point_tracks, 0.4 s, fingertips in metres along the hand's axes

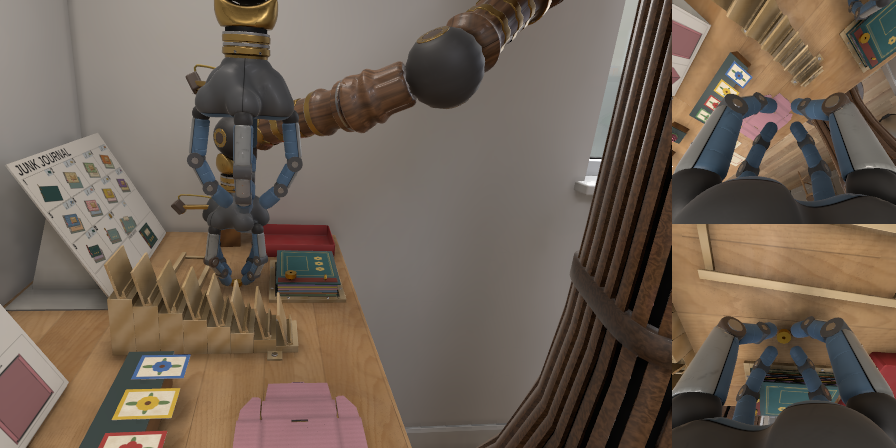R -207 102 964, -6 95 30, 54 -22 81, 35, tips 0 -28 179, 28 0 179, 0 28 178, -28 0 178. L -124 -40 642, -6 95 31, -12 -31 94, 36, tips 0 28 179, 28 0 179, 0 -28 178, -27 0 179. Base. Camera 434, 6 -95 -30
0: (235.1, 217.0, 0.928)
1: (225.8, 276.3, 0.942)
2: (244.9, 268.0, 0.987)
3 thumb: (0.000, -0.028, 0.179)
4 index: (0.028, 0.000, 0.179)
5 middle: (0.000, 0.028, 0.178)
6 ring: (-0.028, 0.000, 0.178)
10: (245.4, 105.6, 0.605)
11: (246.5, 189.5, 0.669)
12: (244.0, 199.8, 0.616)
13 thumb: (0.000, 0.028, 0.179)
14 index: (0.028, 0.000, 0.179)
15 middle: (0.000, -0.028, 0.178)
16 ring: (-0.027, 0.000, 0.179)
base: (0.000, 0.000, 0.000)

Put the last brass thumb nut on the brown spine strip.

0: (235.2, 223.2, 0.932)
1: (225.6, 282.1, 0.945)
2: (244.8, 273.6, 0.991)
4 index: (0.027, 0.000, 0.179)
5 middle: (-0.001, 0.027, 0.178)
10: (245.4, 105.6, 0.605)
11: (246.6, 189.6, 0.669)
12: (244.0, 199.9, 0.616)
14 index: (0.027, 0.000, 0.178)
